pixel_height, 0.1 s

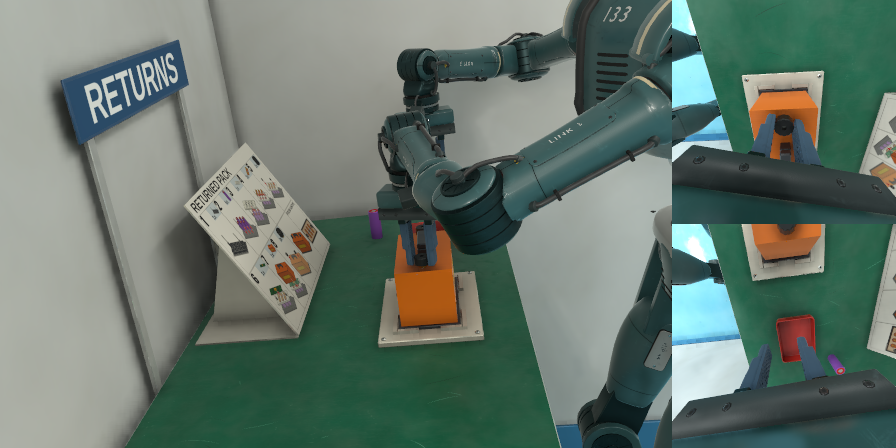R 125 402 1359, 0 100 0, -100 0 0, 37. L 70 460 1073, 0 100 1, -92 0 39, 25. Base. Camera 593, -5 34 94, 99 15 0

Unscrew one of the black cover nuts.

R429170190 L420256133500525500515 B500500500
